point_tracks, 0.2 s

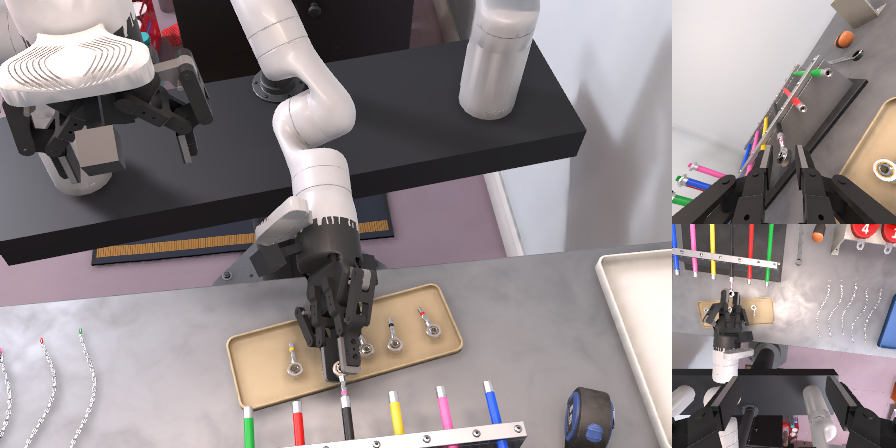R -171 -56 594, 1 57 82, -97 19 -13, 85. L 4 140 770, 11 89 -45, -55 43 72, 25. Camera 1609, -1 -57 -82
0: (85.4, 42.4, 0.495)
1: (191.5, 144.0, 0.601)
2: (62.7, 167.0, 0.587)
10: (327.8, 252.0, 0.824)
11: (327.8, 359.6, 0.786)
12: (350.9, 347.2, 0.754)

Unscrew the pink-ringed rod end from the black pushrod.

0: (85.3, 42.3, 0.495)
1: (191.4, 143.9, 0.601)
2: (62.6, 166.9, 0.587)
10: (327.8, 252.1, 0.824)
11: (334.1, 357.7, 0.782)
12: (344.4, 349.3, 0.759)
